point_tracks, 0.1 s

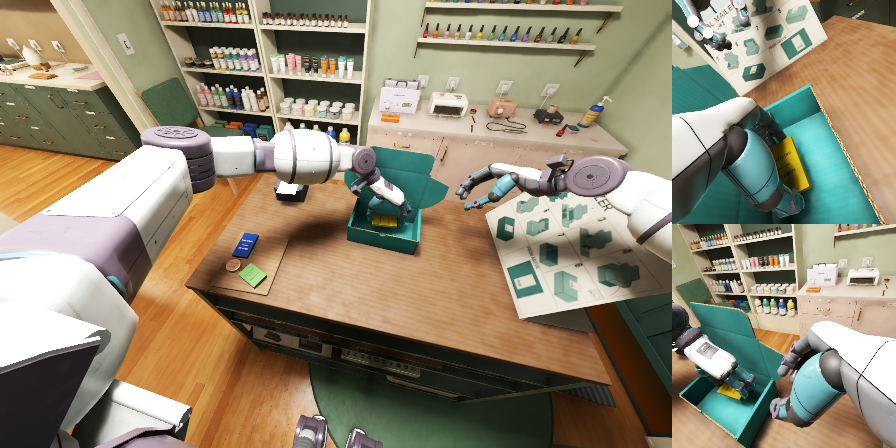R 383 -75 654, -62 51 60, 7 -73 68, 36, tips 21 30 153, 30 86 154, 6 86 154. L 179 -20 817, 0 66 75, -99 -10 9, 83, tips 21 -6 153, 30 -109 155, 6 -111 154. Base. Head 14 49. Camera 660, 0 -66 -75
0: (510.7, 170.8, 0.583)
1: (469.3, 203.8, 0.635)
2: (462.8, 191.3, 0.674)
3: (0.021, 0.030, 0.153)
4: (0.030, 0.086, 0.154)
5: (0.006, 0.086, 0.154)
10: (390.3, 192.4, 0.727)
11: (369.9, 216.1, 0.822)
12: (398.6, 218.9, 0.813)
13: (0.021, -0.006, 0.153)
14: (0.030, -0.109, 0.155)
15: (0.006, -0.111, 0.154)
base: (0.000, 0.000, 0.000)
head: (0.251, 0.848)

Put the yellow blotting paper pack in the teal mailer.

0: (510.8, 171.0, 0.582)
1: (469.3, 204.0, 0.635)
2: (462.9, 191.5, 0.673)
3: (0.022, 0.030, 0.153)
4: (0.030, 0.085, 0.155)
5: (0.006, 0.087, 0.154)
10: (388.9, 197.7, 0.745)
11: (371.1, 220.5, 0.839)
12: (395.1, 222.8, 0.831)
13: (0.020, -0.014, 0.154)
14: (0.030, -0.104, 0.155)
15: (0.006, -0.109, 0.154)
head: (0.249, 0.846)
